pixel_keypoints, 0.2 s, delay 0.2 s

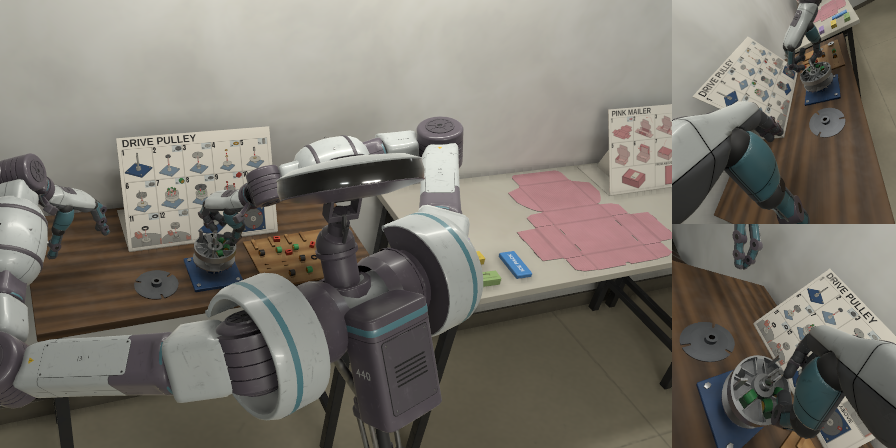R -298 27 1965, -13 72 68, -81 -47 34, 11, tips 24 35 133, 26 78 135, 9 54 92. L -614 37 1808, -14 80 58, -61 40 -69, 119, tips 22 14 152, 30 -129 154, 5 -130 155. Camera 1326, 13 -80 -59

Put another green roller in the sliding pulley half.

R393450497396504498389499496t500503500i500500500m500501500 L240460500220539501266505499t500500500i500500500m500500500
